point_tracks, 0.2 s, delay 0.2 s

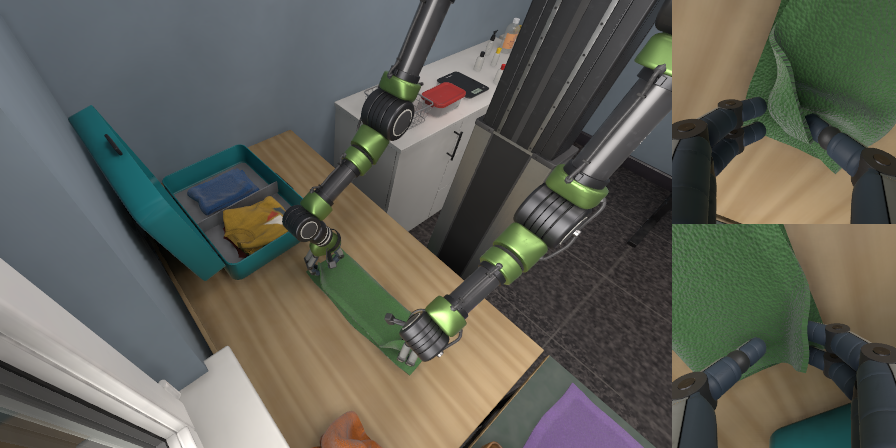R -38 130 1058, -8 66 75, -93 22 -29, 29, tips 0 -24 145, 12 22 146, -12 22 147. L 189 324 907, -7 66 75, 42 -66 62, 29, tips 0 24 145, 12 -23 147, -12 -22 146. Base. Camera 942, 3 -64 -77
0: (324.6, 241.3, 0.968)
1: (330.0, 263.7, 1.065)
2: (314.9, 267.8, 1.051)
3: (0.000, -0.024, 0.145)
4: (0.012, 0.022, 0.146)
5: (-0.012, 0.022, 0.147)
10: (419.4, 327.3, 0.817)
11: (410.4, 339.2, 0.922)
12: (404.9, 355.8, 0.892)
13: (0.000, 0.024, 0.145)
14: (0.012, -0.023, 0.147)
15: (-0.012, -0.022, 0.146)
base: (0.000, 0.000, 0.000)

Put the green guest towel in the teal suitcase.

0: (323.8, 241.9, 0.967)
1: (329.0, 264.4, 1.063)
2: (314.5, 268.3, 1.050)
3: (0.000, -0.023, 0.145)
5: (-0.012, 0.021, 0.146)
10: (418.6, 328.2, 0.815)
11: (408.5, 343.6, 0.914)
12: (405.4, 352.9, 0.897)
13: (0.000, 0.010, 0.141)
14: (0.012, -0.011, 0.143)
15: (-0.012, -0.011, 0.143)
